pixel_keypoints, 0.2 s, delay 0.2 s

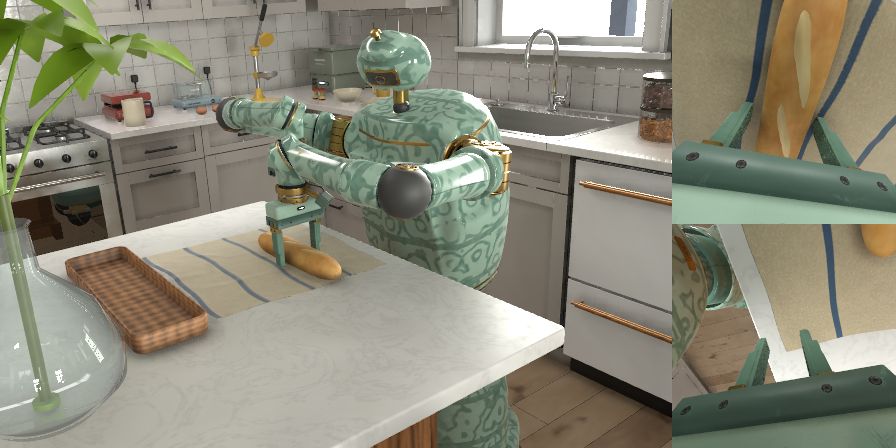R -97 -54 1563, 6 94 33, -82 23 -52, 40. L -78 63 1349, 6 94 33, -80 24 -55, 76. Base. Camera 514, -5 -94 -33

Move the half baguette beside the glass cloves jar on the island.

R455393500 L458464500448553505476538495
